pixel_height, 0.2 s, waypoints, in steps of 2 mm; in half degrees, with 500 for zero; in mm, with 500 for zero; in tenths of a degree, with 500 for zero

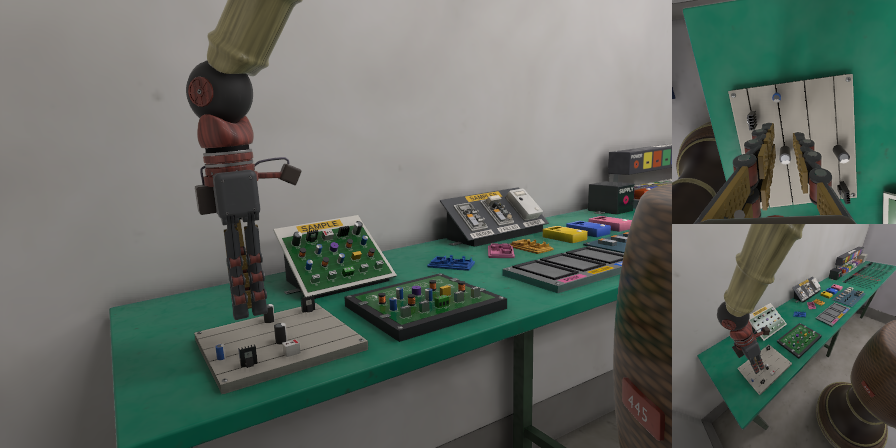R -140 223 617, 1 100 0, -36 0 93, 21. Base. Camera 1111, -1 20 98, 100 7 0

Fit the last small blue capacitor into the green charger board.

R221314437500500501500 B500500500
